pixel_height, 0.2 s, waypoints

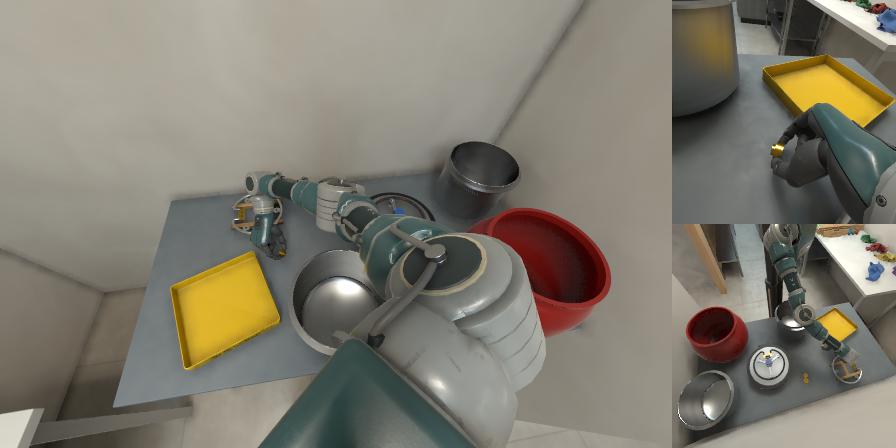R -175 703 365, 39 90 -20, -41 -2 -91, 10, tips 15 29 123, 16 65 125, 7 43 65, -10 41 58, -22 41 53. Base. Head -48 56. Camera 733, 0 83 56, 100 0 0

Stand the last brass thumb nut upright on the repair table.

R280250038506500512490t501514496i502487496m500500499r500500500l500501498 B500500500 E500500
